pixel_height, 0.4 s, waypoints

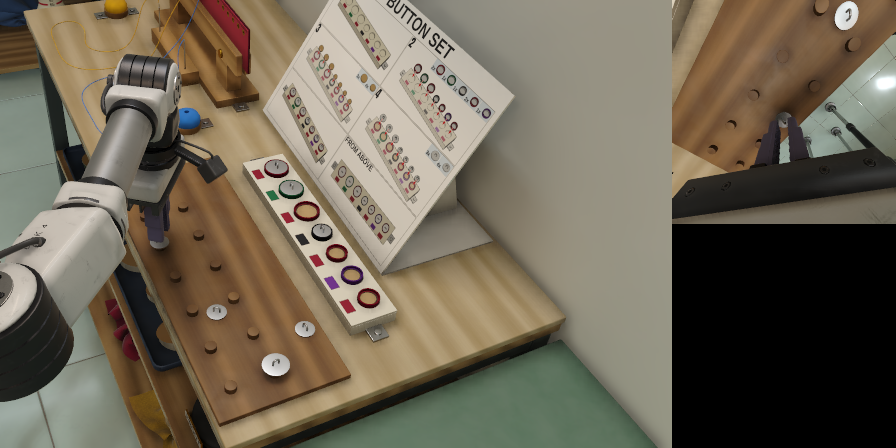R -168 727 776, 0 100 1, -16 1 -99, 12. Camera 774, 7 67 74, 100 -10 0

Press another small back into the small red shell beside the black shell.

R158232035500500500500
